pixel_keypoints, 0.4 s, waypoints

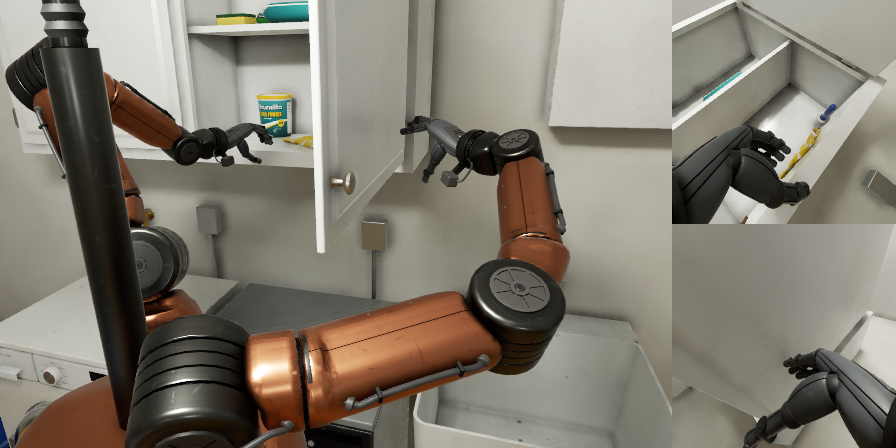R 149 -131 890, -42 32 85, -34 -92 19, 81, tips 13 -11 103, 18 89 104, 3 89 106, -11 90 102. L -179 -180 1170, 52 42 75, -42 88 -20, 40, tips 13 -13 104, 18 -66 105, 3 -66 105, -11 -66 102. Camera 1629, -2 -94 -33

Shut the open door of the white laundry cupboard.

R618345501t500500500i500501500m500500500r500500500 L349413508377469507389434512t500500500m500500500r500500500
